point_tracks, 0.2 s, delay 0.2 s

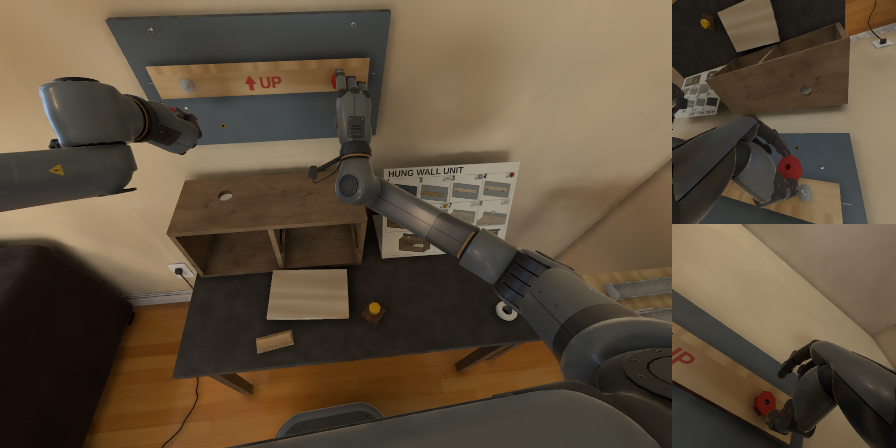R 14 -290 600, -10 -78 62, 7 -62 -78, 29, tips 17 15 123, 26 77 125, 6 44 75, -13 40 66. L -320 -208 542, -33 -68 66, -54 -43 -72, 15, tips 16 -25 124, 25 -68 125, 6 -45 64, -14 -43 57. Base. Head -9 52. Camera 810, 0 -62 -78
0: (348.5, 119.8, 0.526)
1: (340.6, 100.1, 0.619)
2: (342.5, 77.6, 0.581)
3: (0.017, 0.015, 0.123)
4: (0.026, 0.077, 0.125)
5: (0.006, 0.044, 0.075)
6: (-0.013, 0.040, 0.066)
10: (167.4, 147.1, 0.463)
11: (162.6, 110.2, 0.529)
12: (180.0, 122.9, 0.555)
13: (0.016, -0.025, 0.124)
14: (0.025, -0.068, 0.125)
15: (0.006, -0.045, 0.064)
16: (-0.014, -0.043, 0.057)
base: (0.000, 0.000, 0.000)
head: (-0.153, 0.902)

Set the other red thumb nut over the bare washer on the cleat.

0: (348.6, 119.7, 0.527)
1: (340.6, 100.1, 0.620)
2: (342.5, 77.6, 0.582)
3: (0.016, 0.015, 0.123)
4: (0.026, 0.078, 0.125)
6: (-0.013, 0.041, 0.066)
10: (170.0, 132.7, 0.484)
11: (172.3, 101.4, 0.557)
12: (181.3, 109.2, 0.572)
13: (0.019, -0.041, 0.120)
14: (0.024, -0.051, 0.120)
15: (0.006, -0.044, 0.064)
16: (-0.013, -0.043, 0.057)
